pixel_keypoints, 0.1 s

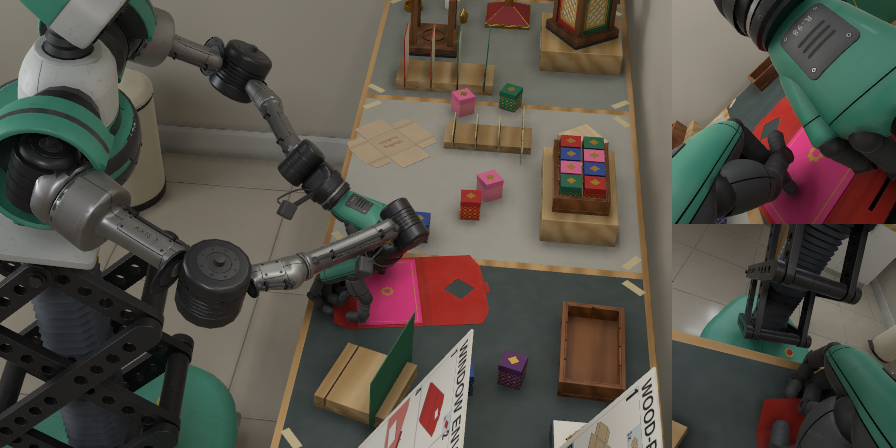R 8 155 1821, 2 87 49, -89 -21 41, 11, tips 17 28 106, 17 66 108, 6 43 74, -10 41 67, -22 39 60. L 75 73 1894, 25 82 51, -86 -5 50, 0, tips 36 -82 88, 17 -49 125, 6 -44 74, -10 -40 66, -22 -38 60. Base. Camera 1262, -2 -78 -63

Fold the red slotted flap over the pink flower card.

R503547500512645501498638500t500500501i500499500m500500500r500500500l500500500 L526484504537570505547571505t499499499i500503499m500500500r500500500l500500500 B500500500
